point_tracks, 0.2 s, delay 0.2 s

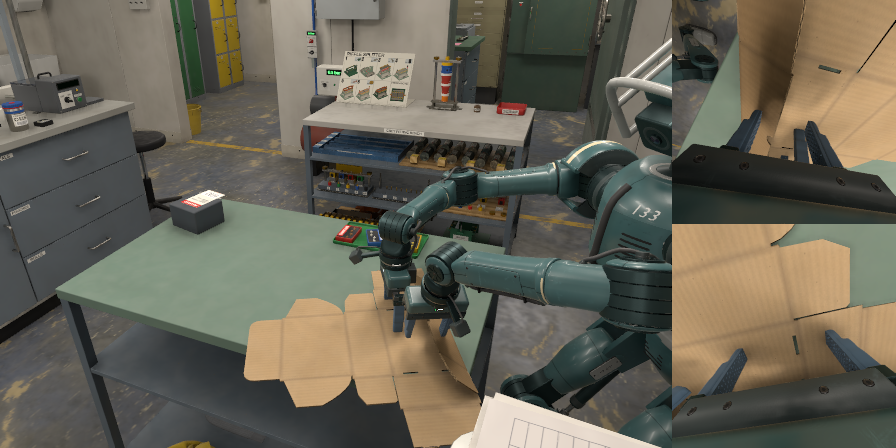R 128 193 1140, 1 89 45, -7 -45 89, 110. L 180 213 1016, -5 69 72, -100 2 -9, 61. Base. Camera 706, -3 -89 -45
0: (394.1, 263.0, 1.086)
1: (397.2, 327.0, 1.082)
2: (387.2, 292.2, 1.198)
10: (436.8, 293.4, 0.930)
11: (405.0, 329.8, 1.012)
12: (444.6, 328.2, 1.020)
base: (0.000, 0.000, 0.000)

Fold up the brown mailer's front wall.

0: (393.9, 267.8, 1.091)
1: (397.7, 331.4, 1.088)
2: (387.2, 296.4, 1.203)
10: (432.7, 286.0, 0.916)
11: (400.4, 323.2, 0.998)
12: (439.8, 322.2, 1.006)
